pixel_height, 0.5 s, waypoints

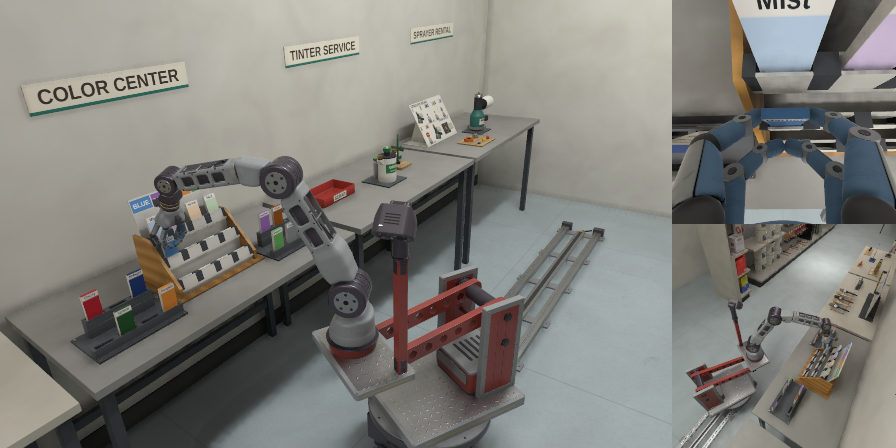R -616 723 1520, -25 95 19, 62 0 79, 48, tips 19 -30 146, 18 34 147, -18 7 140, -18 -7 141. Base. Camera 903, -2 41 91, 100 6 0

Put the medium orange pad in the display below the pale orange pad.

R174235218500500500514t499493500i500506500m500526506r500474506 B500500501
